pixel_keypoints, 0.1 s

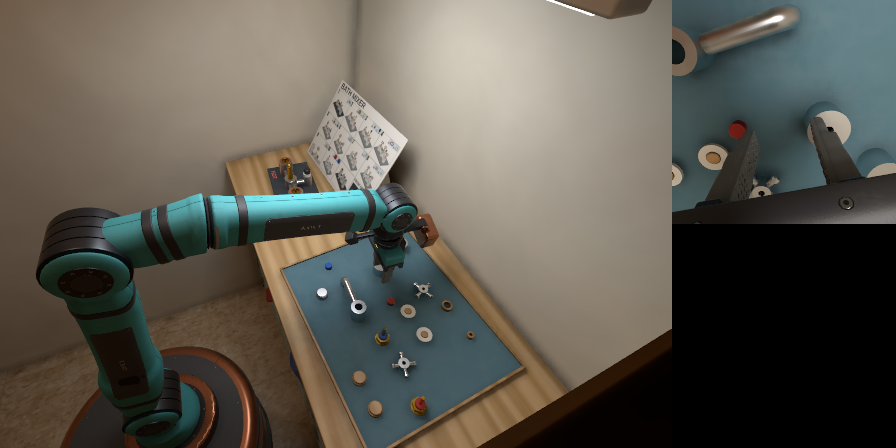R 117 118 917, -1 68 73, -29 -70 65, 47. Camera 825, 0 -69 -73

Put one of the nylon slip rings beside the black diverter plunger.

R567548465566609466555577468
